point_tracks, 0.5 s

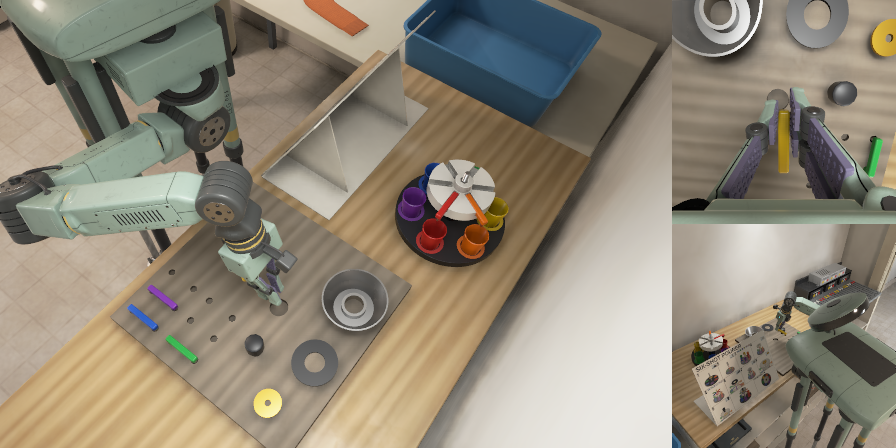R -111 113 900, 17 63 75, -53 71 -47, 11. Base. Camera 1826, 4 -53 -85
0: (250.6, 246.9, 0.809)
1: (276.4, 281.2, 0.907)
2: (265.8, 294.9, 0.892)
base: (0.000, 0.000, 0.000)

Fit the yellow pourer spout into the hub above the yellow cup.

0: (324.8, 226.3, 0.805)
1: (342.5, 262.5, 0.903)
2: (335.8, 274.4, 0.890)
